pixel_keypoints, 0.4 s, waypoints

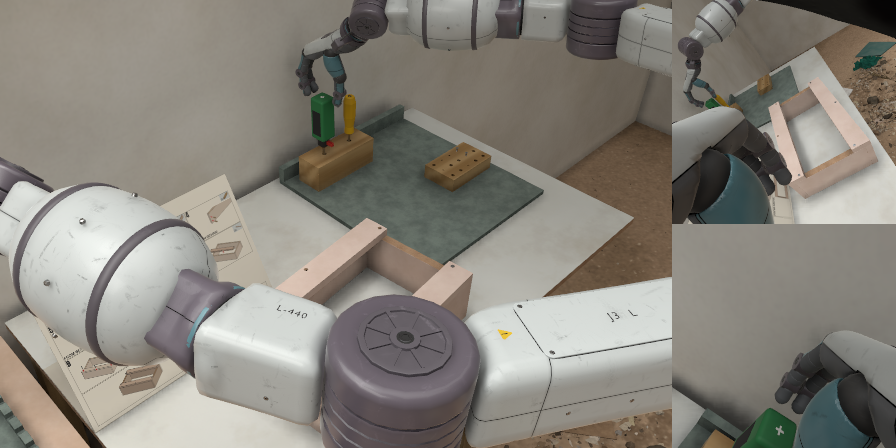R -29 -301 1672, 0 77 64, -73 -44 52, 62, tips 21 17 153, 34 99 155, 9 99 154. L -254 102 934, -1 77 63, -59 51 -63, 51, tips 21 -22 153, 30 -93 155, 6 -93 155. Base. Camera 1078, 0 -77 -63

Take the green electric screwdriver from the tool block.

R486266523497342524476327519t500506499i499496500m500496500 L286508500279642498324591501t500500500i500500500m499500500 B500500500
